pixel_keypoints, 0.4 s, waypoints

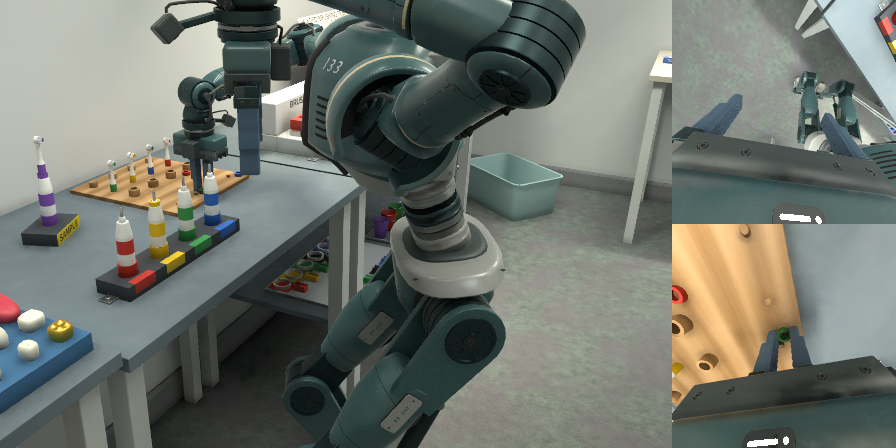R -293 -82 1558, -1 92 40, 90 19 -40, 17. L -95 -88 800, -1 92 40, -8 -40 91, 110. Base. Camera 1381, 1 -92 -40

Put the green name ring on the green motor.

R363340487360418487372421489 B500500500
